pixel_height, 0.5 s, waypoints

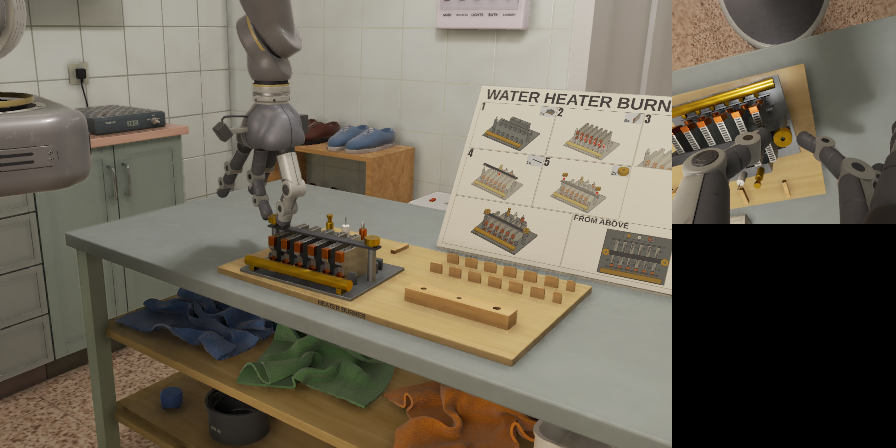R -99 291 1060, 1 100 0, -59 1 81, 31, tips 0 -28 176, 30 124 157, 0 26 178, -30 121 160. Base. Camera 389, 0 28 96, 100 -1 0

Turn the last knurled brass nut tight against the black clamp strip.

R274209098500445500489t500504499i500500500m500492500r500503497 B500500500
